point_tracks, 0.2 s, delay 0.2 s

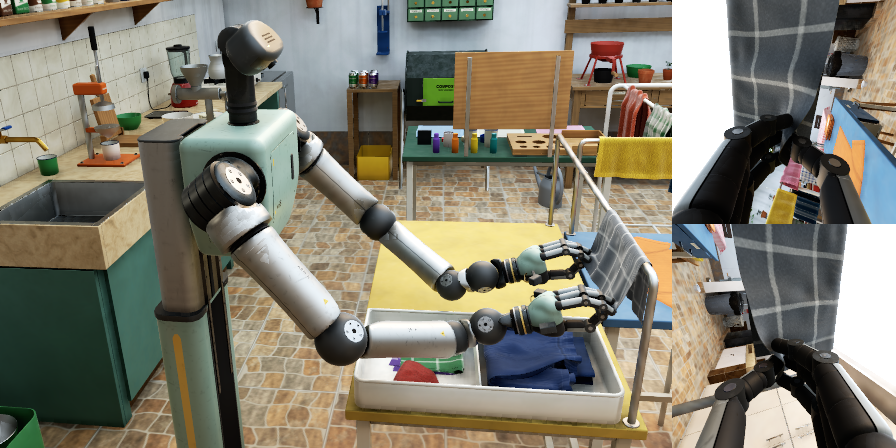R 533 161 1278, 93 -23 -28, -31 -90 -30, 0, tips 0 -9 146, 23 -4 144, 0 6 149, -23 -4 145. L 569 74 1485, 93 -23 -27, 31 90 31, 0, tips 0 7 146, 23 0 145, 0 -8 149, -23 2 145. Base. Camera 869, -4 -93 -37
0: (542.3, 315.4, 1.311)
1: (605.2, 308.5, 1.281)
2: (603.3, 299.7, 1.275)
3: (0.000, -0.009, 0.146)
4: (0.023, -0.004, 0.144)
5: (0.000, 0.006, 0.149)
6: (-0.023, -0.004, 0.145)
10: (529.1, 266.0, 1.518)
11: (582.9, 259.0, 1.488)
12: (581.2, 251.3, 1.482)
13: (0.000, 0.007, 0.146)
14: (0.023, 0.000, 0.145)
15: (0.000, -0.008, 0.149)
16: (-0.023, 0.002, 0.145)
base: (0.000, 0.000, 0.000)

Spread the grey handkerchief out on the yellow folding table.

0: (528.6, 303.5, 1.307)
1: (591.4, 297.1, 1.278)
2: (589.7, 288.3, 1.272)
3: (0.000, 0.000, 0.142)
4: (0.023, -0.004, 0.145)
5: (0.000, -0.005, 0.145)
10: (518.0, 256.5, 1.513)
11: (571.9, 250.2, 1.484)
12: (570.3, 242.4, 1.478)
13: (0.000, -0.005, 0.141)
14: (0.023, 0.001, 0.145)
15: (0.000, 0.005, 0.144)
16: (-0.023, 0.001, 0.145)
